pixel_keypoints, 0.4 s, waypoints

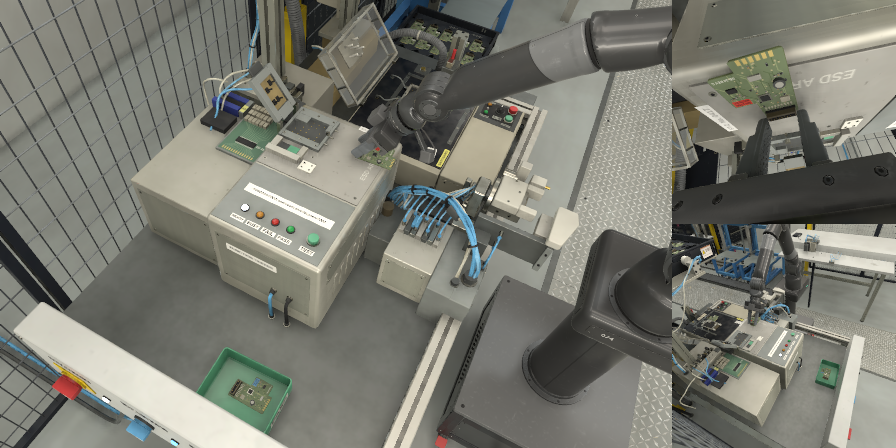R 55 -170 1089, -57 28 77, -39 73 -56, 32. Camera 1721, 6 -58 -81

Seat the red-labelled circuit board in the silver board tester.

R562339492528367491521387494
